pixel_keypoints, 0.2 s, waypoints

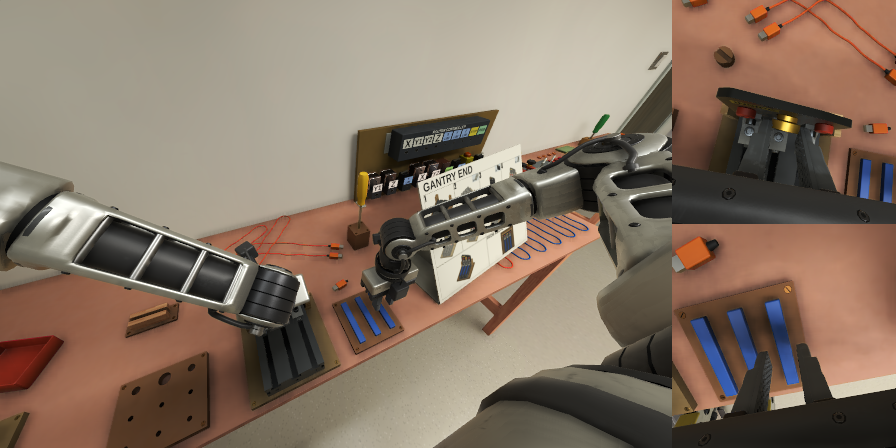R 113 187 539, 0 77 64, 91 -26 31, 27. L -125 159 459, -22 35 91, 91 -25 32, 25. Base. Camera 536, 0 -77 -64

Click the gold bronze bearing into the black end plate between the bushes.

R553567504537620503554609503 L434597535441600519431605537 B500500500
